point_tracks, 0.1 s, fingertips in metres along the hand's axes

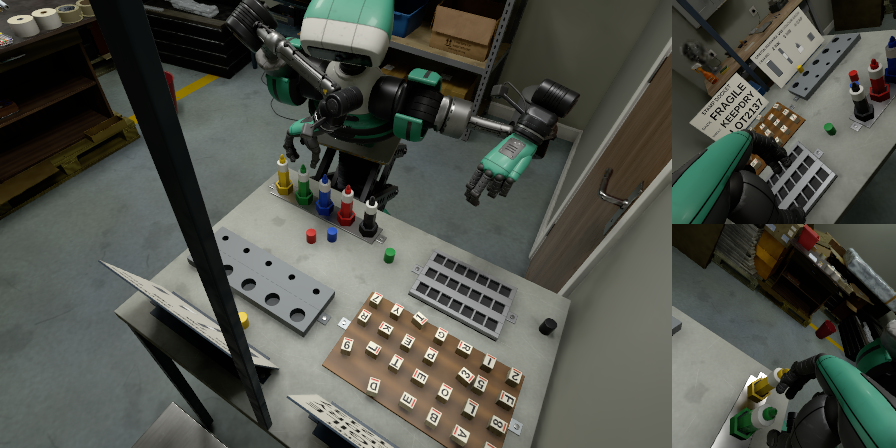R -82 -160 987, -3 67 74, -81 -45 37, 41, tips 12 19 124, 23 74 125, 7 76 125, -10 40 60, -21 39 54. L 316 -68 845, -4 67 74, 77 -46 45, 47, tips 15 -16 125, 24 -78 126, 7 -77 125, -10 -40 66, -21 -39 60. Base. Camera 1639, 3 -67 -75
0: (300.7, 117.7, 0.898)
1: (311.9, 163.9, 0.976)
2: (293.0, 154.6, 0.998)
3 thumb: (0.012, 0.019, 0.124)
4 index: (0.023, 0.074, 0.125)
5 middle: (0.007, 0.076, 0.125)
6 ring: (-0.010, 0.040, 0.060)
7 little: (-0.021, 0.039, 0.054)
10: (501.3, 146.0, 0.755)
11: (490.8, 184.9, 0.860)
12: (472.2, 198.0, 0.830)
13 thumb: (0.015, -0.016, 0.125)
14 index: (0.024, -0.078, 0.126)
15 middle: (0.007, -0.077, 0.125)
16 ring: (-0.010, -0.040, 0.066)
17 little: (-0.021, -0.039, 0.060)
base: (0.000, 0.000, 0.000)

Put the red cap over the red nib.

0: (301.4, 114.5, 0.872)
1: (314.7, 160.8, 0.954)
2: (291.7, 154.1, 0.968)
3 thumb: (0.015, 0.018, 0.124)
4 index: (0.023, 0.076, 0.125)
6 ring: (-0.010, 0.040, 0.062)
7 little: (-0.021, 0.039, 0.056)
10: (501.8, 147.2, 0.757)
11: (491.5, 186.0, 0.861)
12: (473.0, 199.0, 0.831)
13 thumb: (0.016, -0.016, 0.125)
16 ring: (-0.010, -0.040, 0.065)
17 little: (-0.021, -0.039, 0.059)
